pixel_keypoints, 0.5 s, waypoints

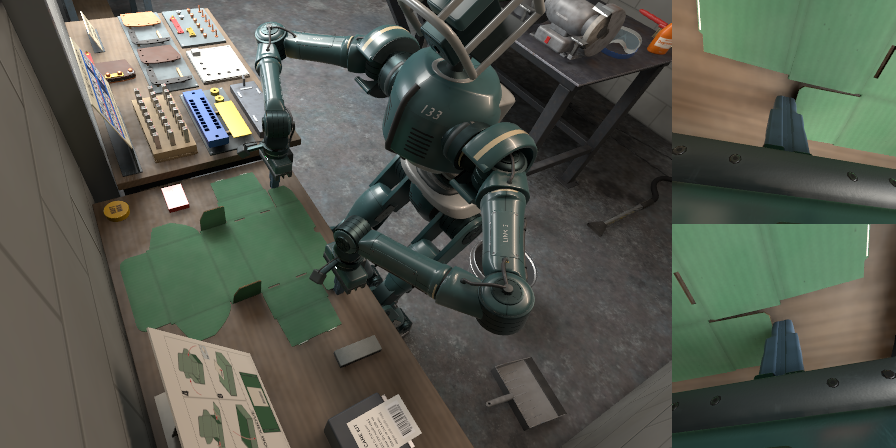R -173 -111 1179, -14 63 76, -48 -72 50, 0. L 8 153 992, -12 63 76, -48 -71 51, 0. Base. Camera 1647, 13 -63 -77

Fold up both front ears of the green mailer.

R437376492441438475438433478 L514552473498574486502584490 B500500500
